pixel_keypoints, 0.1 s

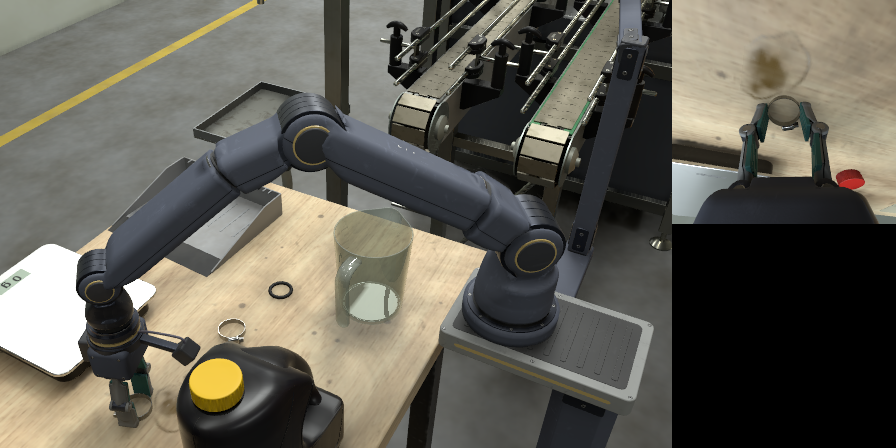R -275 244 947, 1 80 60, -15 59 -79, 40. Camera 782, 0 -80 -60

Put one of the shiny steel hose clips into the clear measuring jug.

R285659494309731491294774499
